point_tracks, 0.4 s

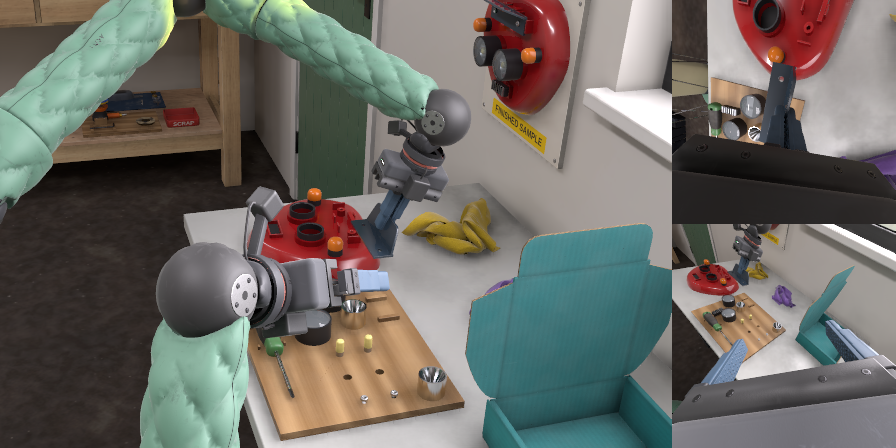R -6 70 968, 52 5 86, 85 -17 -50, 110. L 81 -4 1493, -40 77 49, 89 21 40, 3. Camera 1608, 4 -88 -47
0: (264.7, 289.7, 0.865)
1: (280.2, 296.1, 1.000)
2: (382.3, 279.6, 0.935)
10: (416.2, 162.5, 1.434)
11: (389.8, 222.2, 1.497)
12: (377.8, 219.2, 1.488)

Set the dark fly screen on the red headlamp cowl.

0: (265.3, 290.6, 0.865)
1: (280.7, 296.9, 1.000)
2: (382.9, 280.6, 0.935)
10: (398.4, 138.3, 1.520)
11: (373.8, 194.7, 1.586)
12: (363.6, 191.9, 1.578)
